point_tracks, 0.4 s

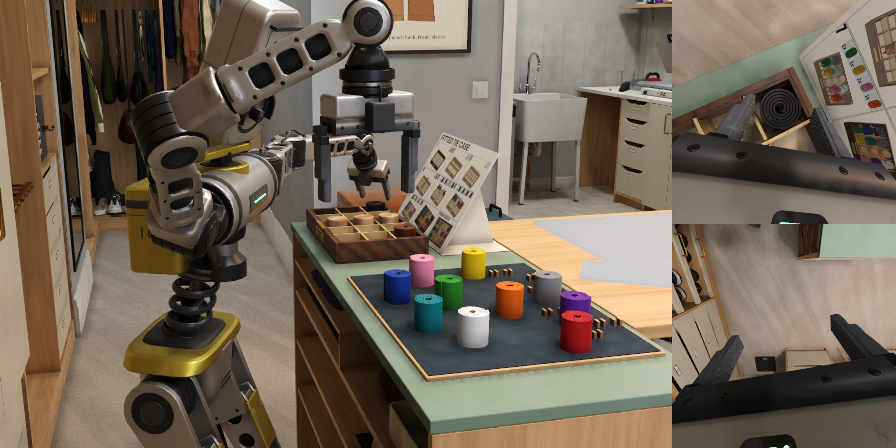R 40 -47 1049, 1 97 25, 90 -11 41, 110. L 115 -87 2386, 23 68 69, 91 9 -40, 70. Base. Camera 602, -1 -97 -24
0: (366.2, 92.9, 1.019)
1: (320.3, 191.3, 1.022)
2: (409.7, 181.8, 1.076)
10: (365.7, 163.5, 2.303)
11: (388.5, 194.5, 2.368)
12: (360.1, 192.1, 2.404)
base: (0.000, 0.000, 0.000)

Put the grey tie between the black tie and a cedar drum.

0: (366.3, 93.0, 1.019)
1: (320.4, 191.4, 1.022)
2: (409.7, 181.8, 1.076)
10: (380.9, 163.6, 2.221)
11: (404.9, 196.6, 2.281)
12: (375.9, 193.8, 2.322)
